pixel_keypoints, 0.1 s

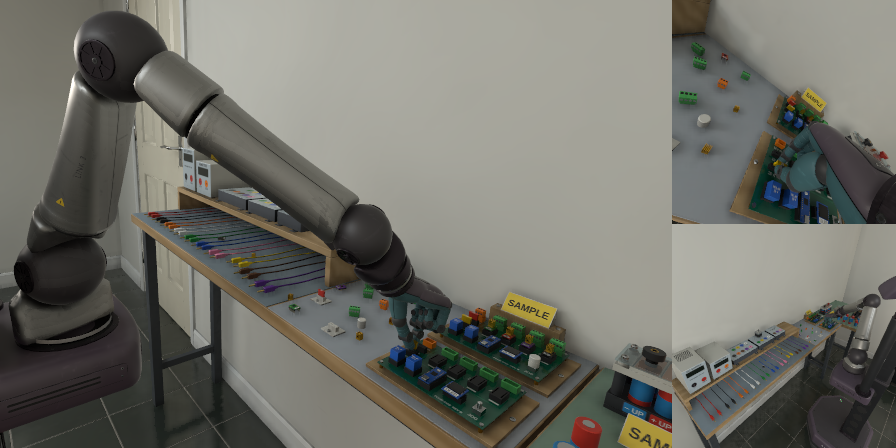R 122 187 650, 3 96 28, 81 -19 55, 0, tips 15 41 124, 16 54 125, 6 45 63, -10 43 56, -22 42 51. Base. Camera 375, 6 -97 -24

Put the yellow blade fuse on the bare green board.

R576575502569682502578675502t505527486i506471484m500500500r500499501l500500500 B500500500
